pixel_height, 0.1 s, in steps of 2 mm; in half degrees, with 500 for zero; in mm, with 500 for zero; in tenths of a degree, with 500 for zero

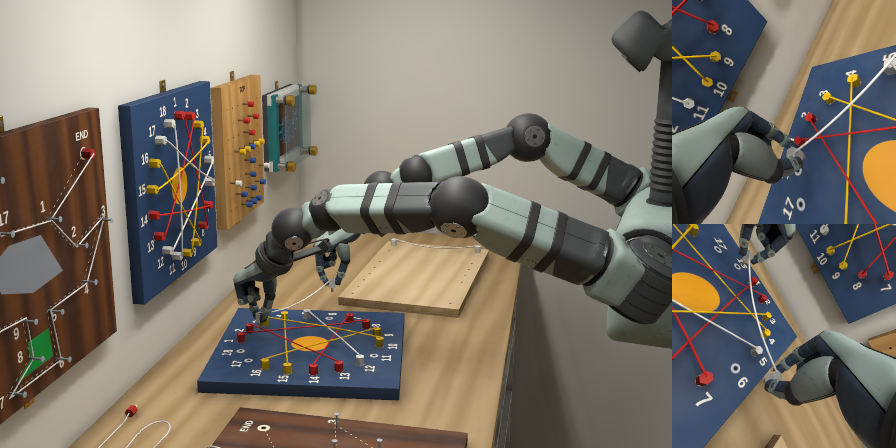R -13 572 1627, 0 100 1, -100 0 -4, 2, tips 12 28 105, 13 48 105, 6 38 53, -8 36 47. L -141 578 1469, 0 100 1, 79 1 -62, 3, tips 11 -27 104, 15 -47 106, 6 -38 53, -8 -35 47. Base. Camera 1482, 0 27 96, 100 1 0

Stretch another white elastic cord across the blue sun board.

R331278455500500500498t501514495i502487495m500500500r500500500 L259311453500500500497t503487495i501514494r500500500 B496525528
